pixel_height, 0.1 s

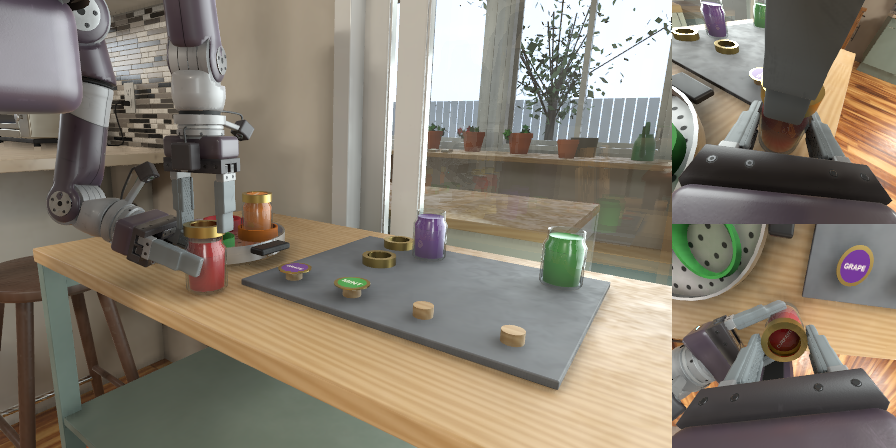R -189 143 642, 0 100 -1, 94 -1 -34, 57. L -191 197 640, 93 32 -21, -21 -1 -98, 59. Base. Camera 245, 0 22 98, 100 -2 0

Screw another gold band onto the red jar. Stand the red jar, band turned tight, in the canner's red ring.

R205227092501502500490 L204258047500500500490 B500500500
